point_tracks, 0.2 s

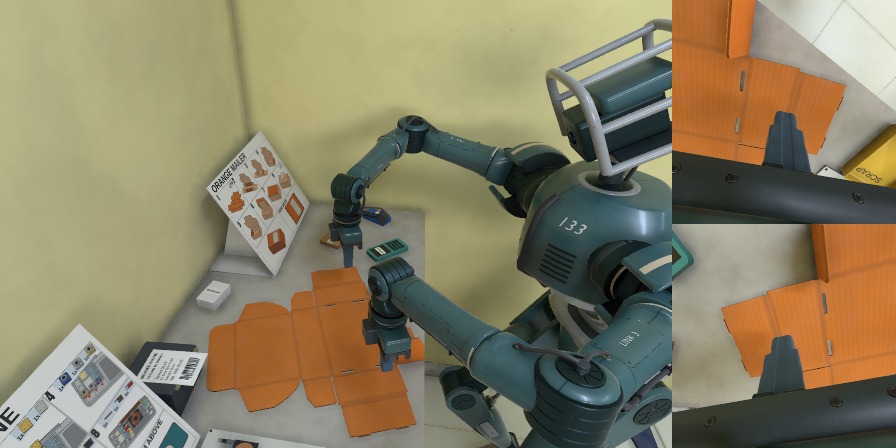R 31 96 1082, 2 85 53, 19 51 -84, 0. L 96 266 812, 3 84 54, 20 52 -83, 0. Base. Camera 742, -2 -85 -53
0: (346.7, 220.5, 1.019)
1: (346.3, 258.7, 1.090)
2: (348.0, 263.3, 1.074)
10: (388.0, 317.0, 0.747)
11: (387.1, 367.0, 0.803)
12: (384.0, 358.7, 0.820)
base: (0.000, 0.000, 0.000)

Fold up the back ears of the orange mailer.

0: (321.5, 224.7, 1.026)
1: (322.3, 262.0, 1.099)
2: (323.7, 266.9, 1.081)
10: (356.2, 332.9, 0.733)
11: (357.4, 383.0, 0.789)
12: (354.8, 374.1, 0.805)
